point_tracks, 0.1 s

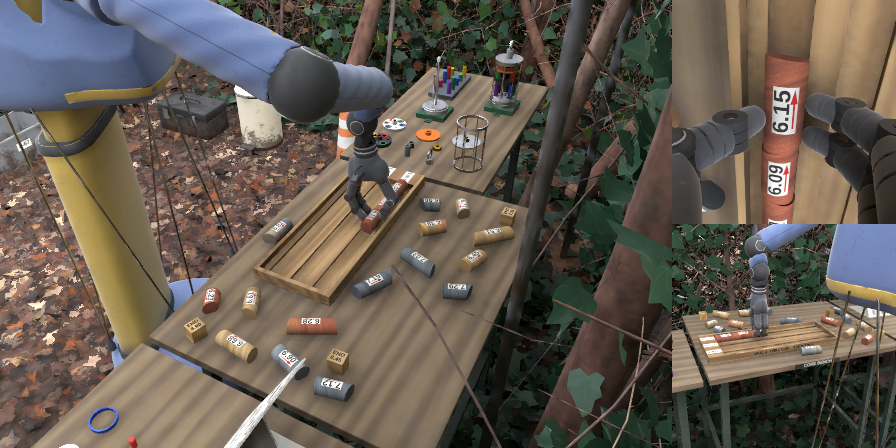R 101 -33 1531, 14 82 56, -86 -18 48, 32, tips 0 -27 176, 15 27 178, -15 27 178. Base. Camera 953, -4 -79 -61
0: (367.8, 171.9, 1.464)
1: (381.5, 212.4, 1.518)
2: (364.3, 209.2, 1.543)
3: (0.000, -0.027, 0.176)
4: (0.015, 0.027, 0.178)
5: (-0.015, 0.027, 0.178)
base: (0.000, 0.000, 0.000)

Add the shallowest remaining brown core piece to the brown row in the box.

0: (366.9, 166.0, 1.452)
1: (381.4, 207.1, 1.506)
2: (362.9, 203.7, 1.532)
3: (0.000, -0.028, 0.176)
4: (0.015, 0.029, 0.178)
5: (-0.015, 0.029, 0.178)
